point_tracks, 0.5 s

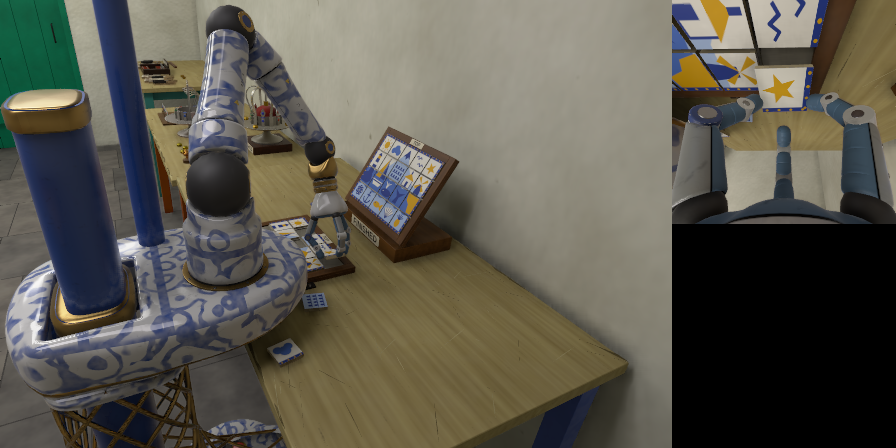R -2 68 1077, 15 99 7, 98 -14 -12, 47, tips 0 -35 146, 31 19 147, -20 11 143. Base. Camera 626, 4 -88 -47
0: (327.0, 202.5, 1.068)
1: (320.8, 252.4, 1.080)
2: (347.6, 248.9, 1.073)
3: (0.000, -0.035, 0.146)
4: (0.031, 0.019, 0.147)
5: (-0.020, 0.011, 0.143)
base: (0.000, 0.000, 0.000)

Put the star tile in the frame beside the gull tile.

0: (326.9, 207.2, 1.075)
1: (323.7, 255.9, 1.092)
2: (344.4, 253.3, 1.085)
3: (0.000, -0.031, 0.145)
4: (0.027, 0.013, 0.145)
